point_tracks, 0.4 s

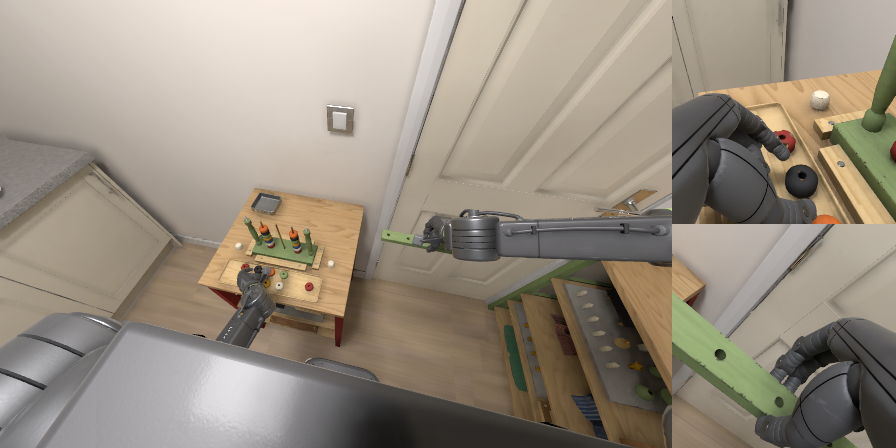R 235 46 563, 0 58 81, 22 -79 57, 23, tips 12 21 105, 20 57 105, 6 57 105, -8 36 47, -18 35 43. L -275 165 782, 14 -11 98, 98 17 -12, 22, tips 12 -15 104, 12 -64 105, 5 -37 62, -9 -34 55, -18 -32 50. Base. Head 12 54. Camera 1580, 0 -59 -81
0: (447.9, 211.5, 0.466)
1: (428.5, 248.8, 0.551)
2: (428.2, 234.4, 0.576)
3: (0.012, 0.021, 0.105)
4: (0.020, 0.057, 0.105)
5: (0.006, 0.057, 0.105)
6: (-0.008, 0.036, 0.047)
7: (-0.018, 0.035, 0.043)
10: (236.5, 283.1, 0.664)
11: (261.9, 271.4, 0.779)
12: (250.5, 269.0, 0.784)
13: (0.012, -0.015, 0.104)
14: (0.012, -0.064, 0.105)
15: (0.005, -0.037, 0.062)
16: (-0.009, -0.034, 0.055)
17: (-0.018, -0.032, 0.050)
base: (0.000, 0.000, 0.000)
head: (0.210, 0.944)

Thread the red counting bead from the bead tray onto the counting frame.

0: (447.9, 211.4, 0.466)
1: (428.4, 246.1, 0.555)
2: (428.2, 236.6, 0.571)
3: (0.015, 0.037, 0.100)
4: (0.019, 0.050, 0.103)
5: (0.005, 0.050, 0.103)
10: (266.2, 297.3, 0.642)
11: (287.8, 283.1, 0.758)
12: (275.9, 280.5, 0.763)
14: (0.012, -0.063, 0.105)
15: (0.005, -0.037, 0.061)
